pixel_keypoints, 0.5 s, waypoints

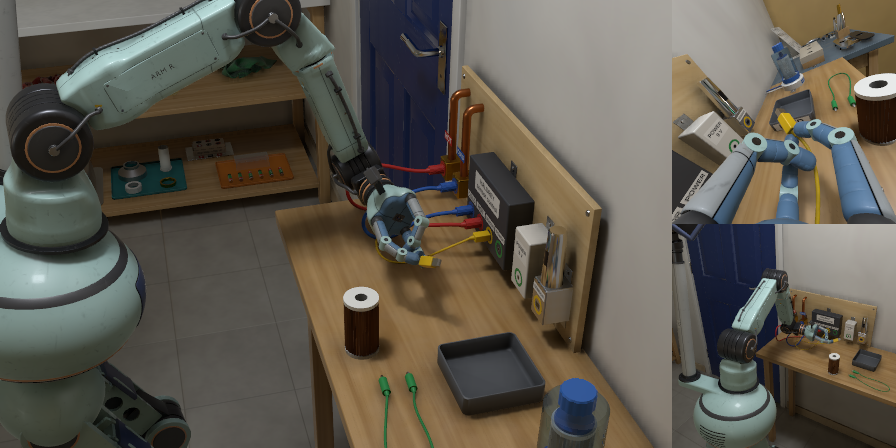R 139 42 1424, 41 58 -70, -53 78 33, 27, tips 0 26 111, 9 17 145, -10 17 146. Base. Camera 920, -3 -84 -53

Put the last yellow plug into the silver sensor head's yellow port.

R554506475618539492602571475t500500500i497499499m503500499 B500500500
